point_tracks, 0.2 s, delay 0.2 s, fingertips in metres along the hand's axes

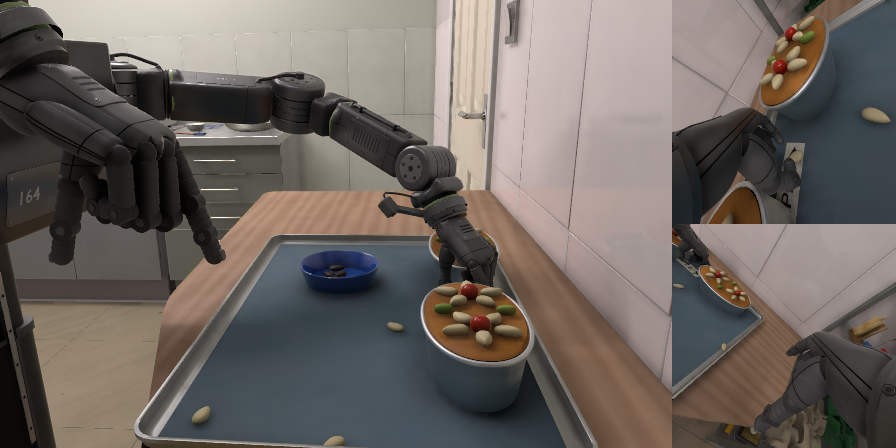R -126 17 340, 3 96 28, 100 -1 -7, 61, tips 12 -11 103, 13 89 104, 5 36 62, -8 33 55, -18 33 50. L 180 109 758, 2 96 28, -55 -22 81, 13, tips 15 -21 91, 14 -57 92, 5 -36 62, -8 -34 55, -18 -33 50. Base. Camera 1273, -2 -96 -28
0: (108.9, 51.1, 0.306)
1: (75.4, 249.2, 0.342)
2: (198.5, 248.8, 0.337)
3 thumb: (0.012, -0.011, 0.103)
4 index: (0.013, 0.089, 0.104)
5 middle: (0.005, 0.036, 0.062)
6 ring: (-0.008, 0.033, 0.055)
7 little: (-0.018, 0.033, 0.050)
10: (465.4, 218.8, 0.724)
11: (453.1, 296.0, 0.771)
12: (470.2, 303.9, 0.745)
13 thumb: (0.015, -0.021, 0.091)
14 index: (0.014, -0.057, 0.092)
15 middle: (0.005, -0.036, 0.062)
16 ring: (-0.008, -0.034, 0.055)
17 little: (-0.018, -0.033, 0.050)
base: (0.000, 0.000, 0.000)

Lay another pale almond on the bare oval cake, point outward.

0: (109.7, 51.3, 0.306)
1: (76.1, 249.3, 0.343)
2: (199.0, 249.0, 0.337)
3 thumb: (0.012, -0.010, 0.104)
7 little: (-0.018, 0.033, 0.049)
10: (464.5, 230.1, 0.729)
11: (452.3, 306.1, 0.777)
12: (469.3, 314.5, 0.750)
14 index: (0.014, -0.058, 0.092)
15 middle: (0.006, -0.037, 0.063)
17 little: (-0.018, -0.032, 0.050)
